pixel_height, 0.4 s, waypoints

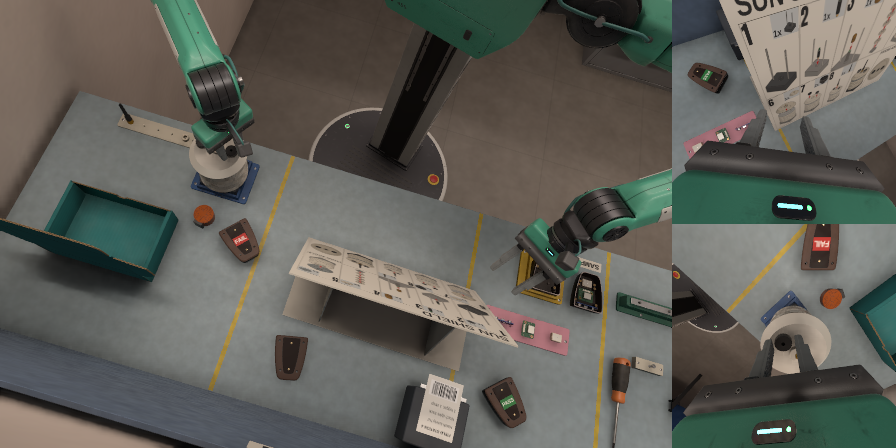R -135 863 451, 1 100 0, -73 1 -68, 31. L 430 828 181, -45 82 -35, -63 -1 78, 50. Base. Camera 1030, 10 94 32, 99 -11 0

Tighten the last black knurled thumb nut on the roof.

R229148167501510500469 L507276202 B500500500
